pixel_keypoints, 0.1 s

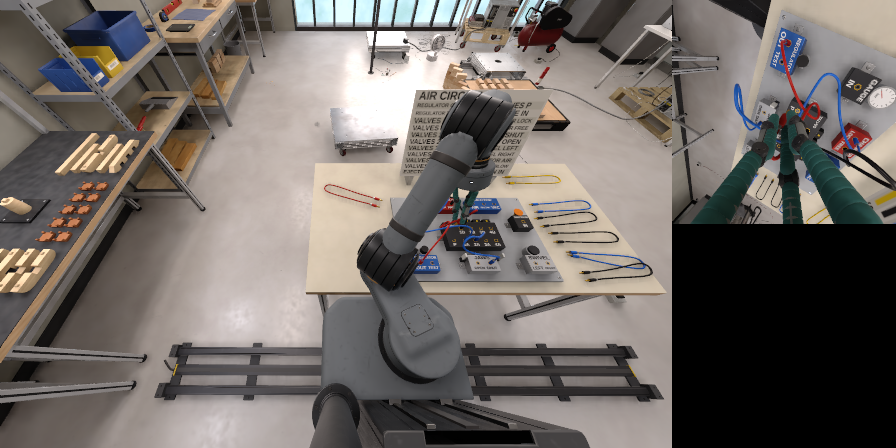R 419 -23 754, 16 74 65, -89 -18 43, 15. Base. Head 0 57. Camera 835, 0 -54 -84

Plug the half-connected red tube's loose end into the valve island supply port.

R631442514630487509624485504
